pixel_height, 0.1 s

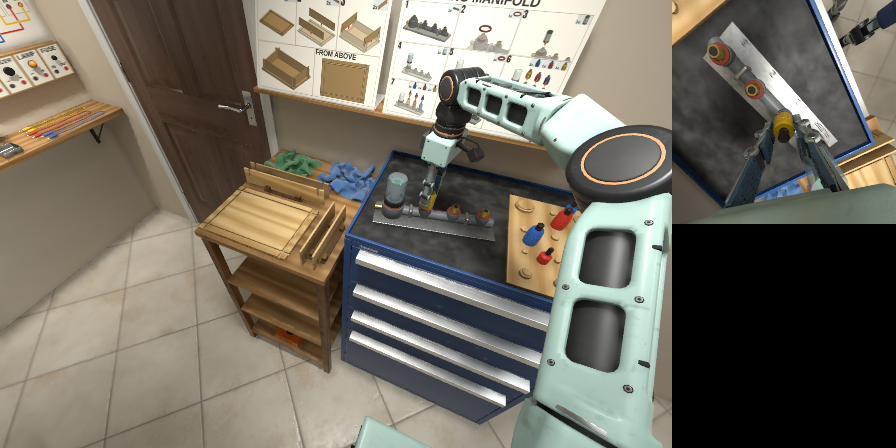R 249 512 597, 0 100 0, -64 0 -77, 33. Base. Camera 607, 0 72 69, 100 0 0

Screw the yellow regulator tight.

R429194095500534500494 B500500500
